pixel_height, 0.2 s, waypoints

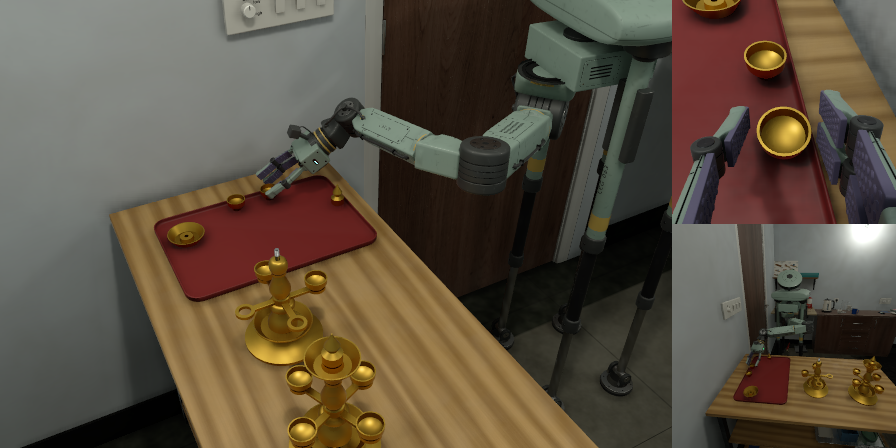R -167 869 1309, -79 57 -21, -29 -5 95, 53. Base. Camera 915, -1 60 80, 100 2 0

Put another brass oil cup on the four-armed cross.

R269183046500500500475 B500500500
